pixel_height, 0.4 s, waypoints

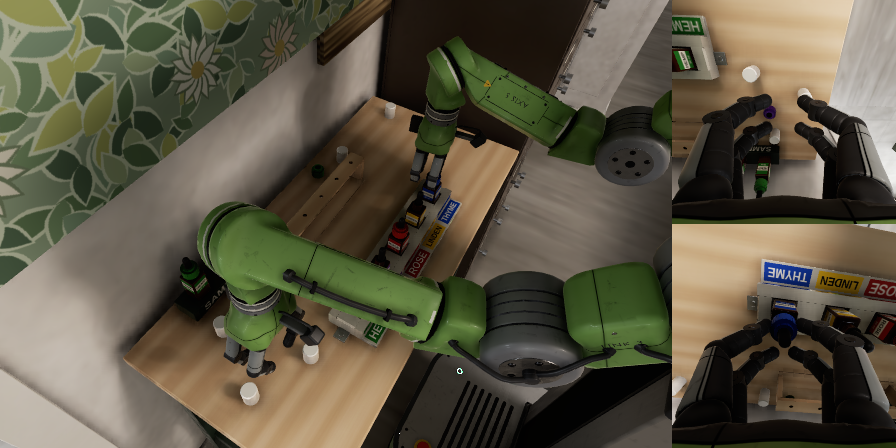R 203 674 675, 0 100 -1, -38 0 -92, 24, tips 19 -19 147, 18 20 147, -18 12 145, -18 -14 145. L -85 624 271, 0 100 0, -53 0 -85, 28, tips 18 22 147, 18 -22 147, -18 -22 147, -18 22 147. Base. Camera 763, 1 78 62, 100 -2 0

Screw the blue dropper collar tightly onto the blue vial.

R430170088501603499485t500506498i500490497m500497499r500503499 L268345139500500500499t500500500i500500500m500500500r500500500
